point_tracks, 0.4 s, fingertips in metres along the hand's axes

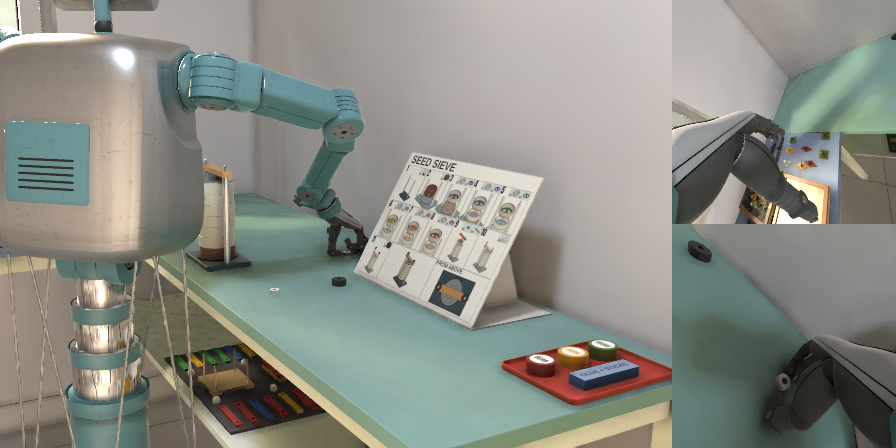R 29 85 2043, 0 98 21, 88 -10 47, 20, tips 16 22 107, 17 71 107, 6 44 74. L -752 -273 2060, 0 98 21, -28 20 -94, 96, tips 15 12 123, 24 -106 124, 7 -106 125. Base. Camera 1273, 0 -98 -21
0: (346.3, 210.3, 2.018)
1: (339.4, 256.7, 2.034)
2: (352.9, 254.8, 2.053)
3 thumb: (0.016, 0.022, 0.107)
4 index: (0.017, 0.071, 0.107)
5 middle: (0.006, 0.044, 0.074)
10: (43.6, 71.7, 2.034)
11: (32.8, 120.3, 2.006)
12: (60.6, 116.7, 2.115)
13 thumb: (0.015, 0.012, 0.123)
14 index: (0.024, -0.106, 0.124)
15 middle: (0.007, -0.106, 0.125)
base: (0.000, 0.000, 0.000)

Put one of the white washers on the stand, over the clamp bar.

0: (346.4, 210.7, 2.018)
1: (340.7, 256.9, 2.036)
2: (351.6, 255.4, 2.051)
3 thumb: (0.018, 0.027, 0.107)
4 index: (0.017, 0.065, 0.108)
10: (43.9, 71.7, 2.035)
11: (33.1, 120.3, 2.007)
12: (60.9, 116.7, 2.115)
